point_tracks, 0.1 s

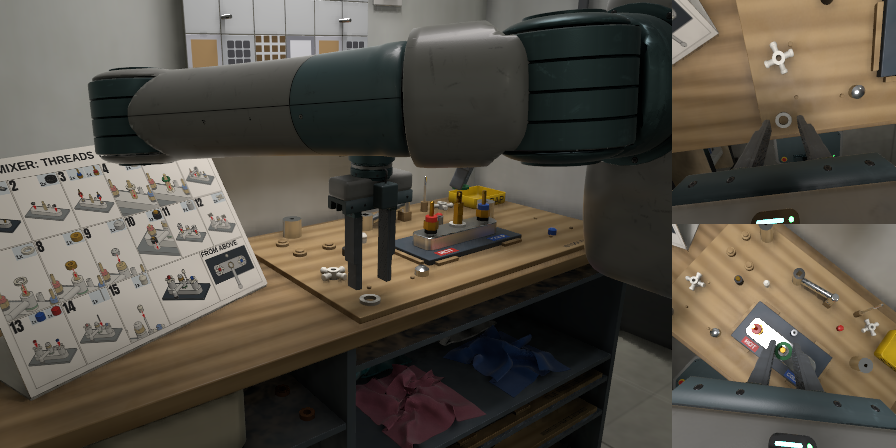R 250 -88 1139, -31 86 42, 42 -27 87, 30. L 54 84 899, 0 96 29, 82 -17 55, 48. Base. Camera 398, 0 -96 -29
0: (483.5, 124.2, 1.089)
1: (455.8, 181.9, 1.117)
2: (461.6, 176.9, 1.160)
10: (370.0, 202.7, 0.864)
11: (385.4, 270.7, 0.918)
12: (351.7, 280.2, 0.880)
base: (0.000, 0.000, 0.000)

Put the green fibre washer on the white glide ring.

0: (482.5, 127.9, 1.091)
1: (455.5, 184.9, 1.123)
2: (460.2, 180.8, 1.158)
10: (369.9, 202.7, 0.864)
11: (385.4, 270.7, 0.918)
12: (351.7, 280.3, 0.880)
